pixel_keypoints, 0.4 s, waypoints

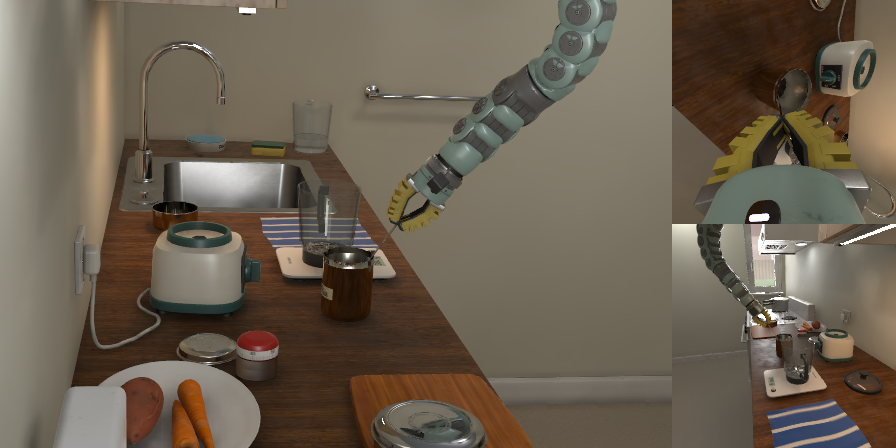R 109 -8 1696, -65 72 25, -76 -63 -17, 0. Camera 1563, 6 -96 -29

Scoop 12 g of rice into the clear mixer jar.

R590417499558508501548500501
